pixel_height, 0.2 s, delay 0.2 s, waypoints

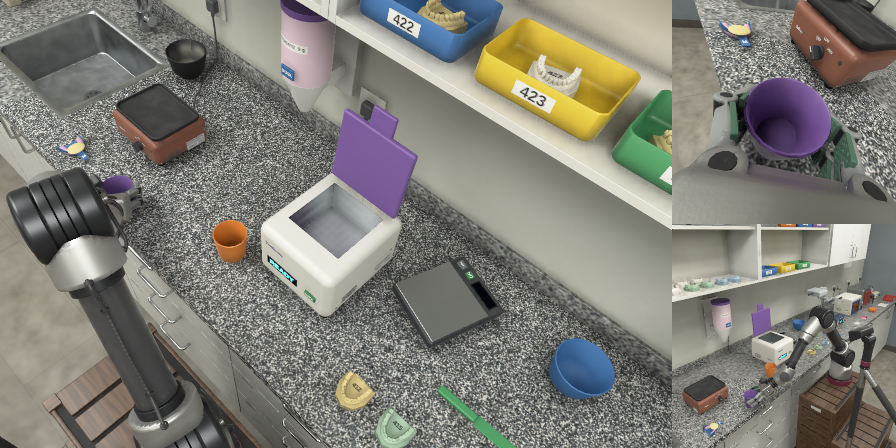R -450 1029 834, -17 54 82, 98 0 20, 74. Camera 1073, 7 80 60, 100 -9 0

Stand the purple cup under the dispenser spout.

R116185074499500500494
